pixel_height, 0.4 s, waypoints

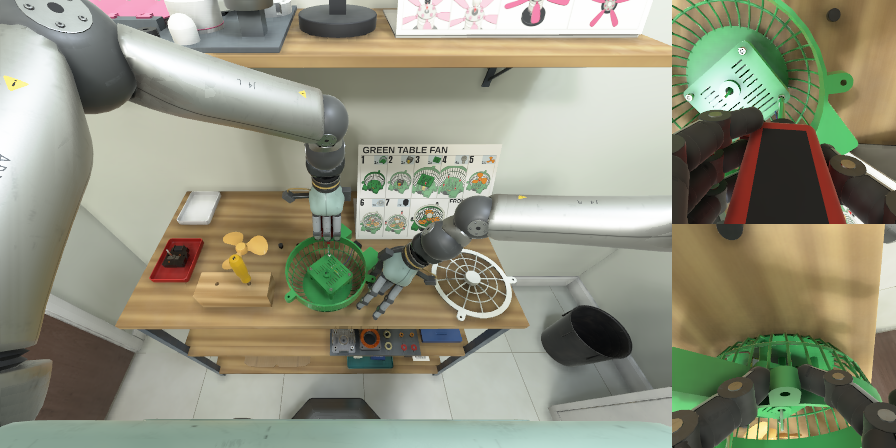R 96 610 319, -47 88 10, -22 0 -98, 13, tips 0 -16 144, 23 86 142, 0 15 146, -23 78 145. L -21 514 419, 0 100 2, 0 -2 100, 35, tips 0 26 144, 23 -22 146, 0 -27 146, -23 -26 146. Base. Head 0 50. Camera 699, 0 77 64, 100 0 0

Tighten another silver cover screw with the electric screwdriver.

R372279090500500500487t500527486i500499500m500457469r500500500 L327227180500500500485t500458476i500522492m500525491r500526491 B500500500
